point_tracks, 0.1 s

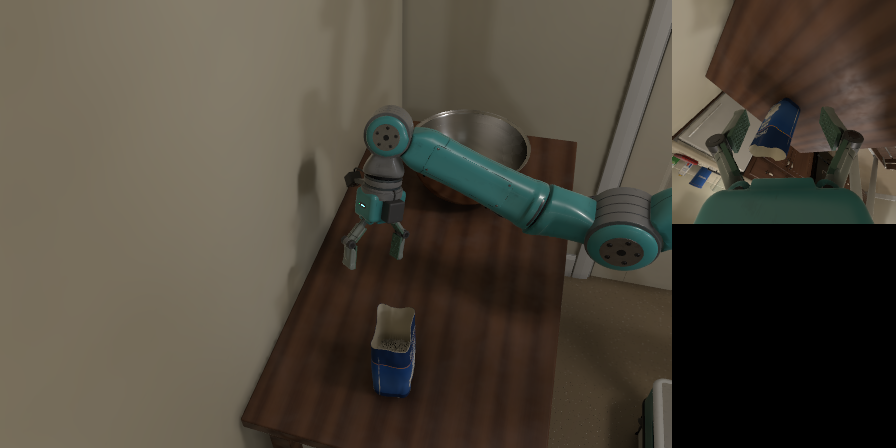R 65 64 1088, -9 91 40, 85 -14 51, 88. Camera 1709, -7 -71 -70
0: (379.9, 195.7, 1.040)
1: (346.4, 264.5, 1.060)
2: (396.6, 253.9, 1.115)

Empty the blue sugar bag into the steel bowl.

0: (379.5, 196.9, 1.024)
1: (342.4, 265.8, 1.040)
2: (397.7, 261.2, 1.086)
